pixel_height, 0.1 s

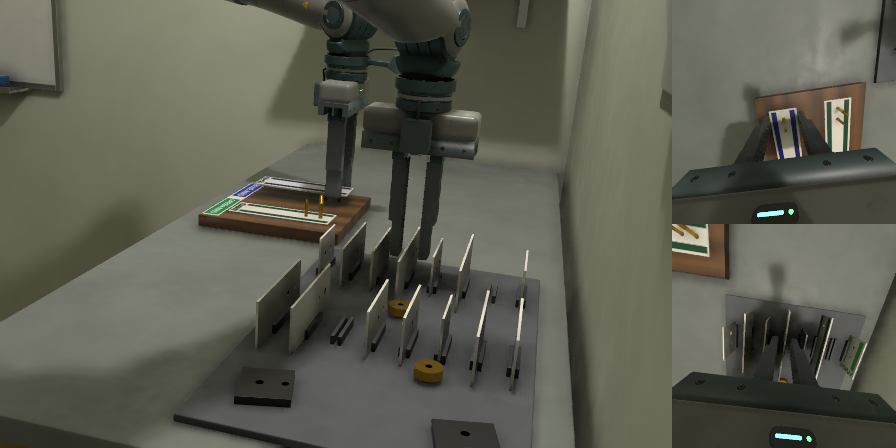R 107 287 840, 0 100 1, 96 0 -27, 22. L 22 291 1128, -1 100 0, -26 0 -96, 50. Base. Camera 338, 2 30 95, 100 -6 0

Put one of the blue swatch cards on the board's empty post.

R410245051 L337193033500500500494 B500500500
